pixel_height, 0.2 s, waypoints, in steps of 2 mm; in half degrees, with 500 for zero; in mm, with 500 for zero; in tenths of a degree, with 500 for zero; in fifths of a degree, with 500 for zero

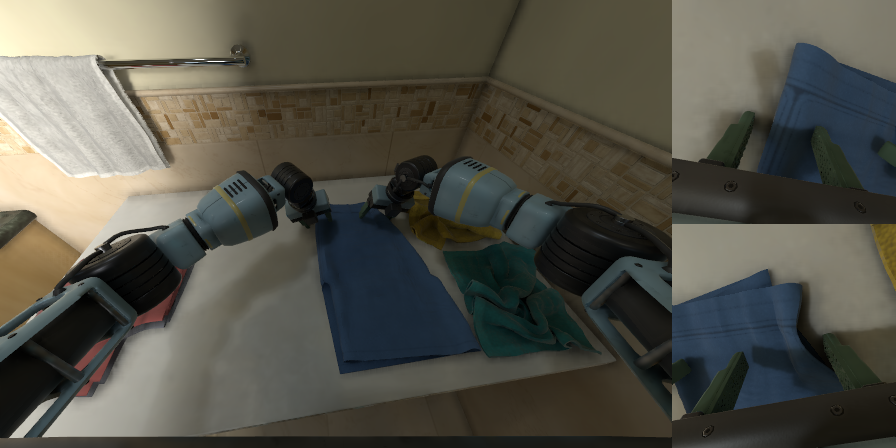R 121 477 498, -30 91 28, 95 27 13, 79. L -53 480 478, 21 92 34, 96 -27 13, 61. Base. Head 0 46. Camera 1284, 0 72 70, 100 0 0

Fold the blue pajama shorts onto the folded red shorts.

R374215402500500500499 L318221401500500499499 B500500500 E500500
